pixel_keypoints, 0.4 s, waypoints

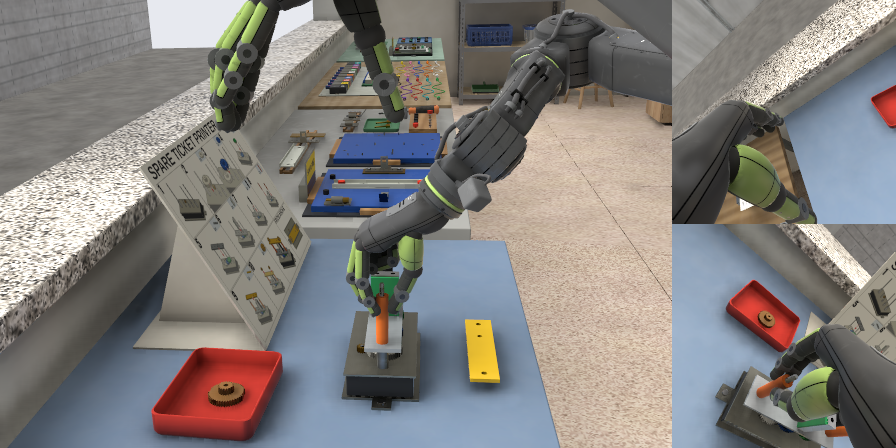R 57 94 911, -4 94 34, -99 -7 9, 6, tips 14 37 124, 23 57 125, 6 58 125, -10 43 56, -22 42 51. L -16 -84 557, 3 94 33, 100 -1 -6, 96, tips 15 12 123, 21 -106 124, 4 -106 125, -13 -107 122, -28 -104 102. Base. Camera 513, -3 -94 -33

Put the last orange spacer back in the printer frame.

R554477500555621501539618500t502510497i499494498m500496498r500500500l501500500 L469103500 B500500500
